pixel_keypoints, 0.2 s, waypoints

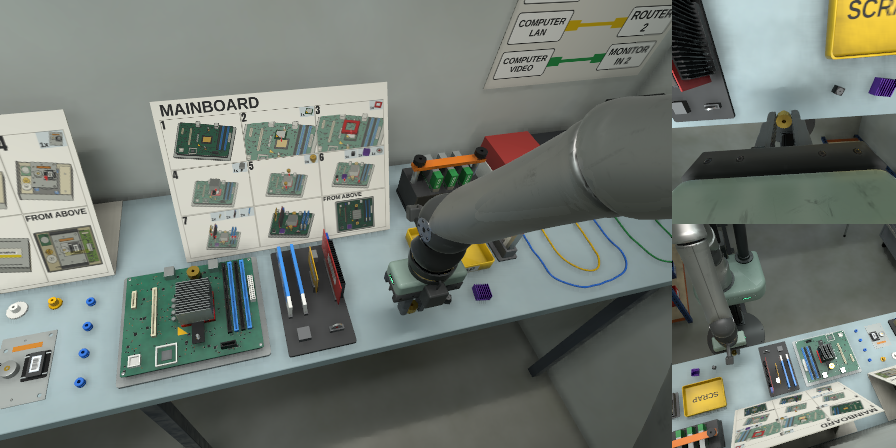R 130 139 685, -7 63 78, 96 -16 21, 21. Base. Camera 668, 6 -63 -78

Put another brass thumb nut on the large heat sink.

R566556464543620468561611471 B500500500
